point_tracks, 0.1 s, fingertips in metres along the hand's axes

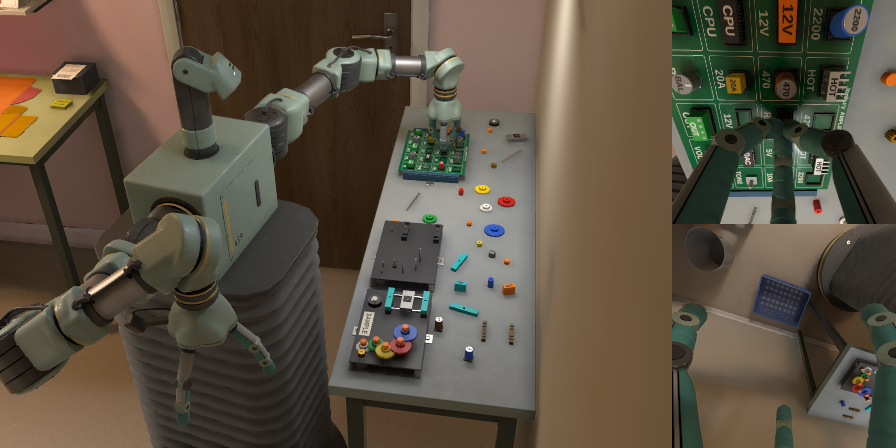R -181 218 1150, 4 81 59, 38 -56 74, 142, tips 0 -82 147, 71 41 147, -71 41 147. L 300 -219 2185, 6 80 59, 94 -25 23, 0, tips 0 6 147, 7 -4 147, -5 -4 147. Base. Camera 1164, -4 -81 -59
0: (199.4, 311.8, 1.079)
1: (182.3, 413.5, 1.090)
2: (237.5, 335.6, 1.210)
3 thumb: (0.000, -0.082, 0.147)
4 index: (0.071, 0.041, 0.147)
5 middle: (-0.071, 0.041, 0.147)
10: (444.1, 105.4, 2.114)
11: (446.5, 143.2, 2.187)
12: (440.0, 144.8, 2.183)
13 thumb: (0.000, 0.006, 0.147)
14 index: (0.007, -0.004, 0.147)
15 middle: (-0.005, -0.004, 0.147)
base: (0.000, 0.000, 0.000)

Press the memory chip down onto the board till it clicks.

0: (201.2, 309.8, 1.080)
1: (183.9, 411.5, 1.091)
2: (238.8, 334.1, 1.211)
10: (444.2, 110.9, 2.123)
11: (446.0, 148.6, 2.196)
12: (439.5, 150.1, 2.192)
13 thumb: (0.000, -0.002, 0.144)
14 index: (-0.002, 0.001, 0.142)
15 middle: (0.003, 0.002, 0.142)
base: (0.000, 0.000, -0.001)
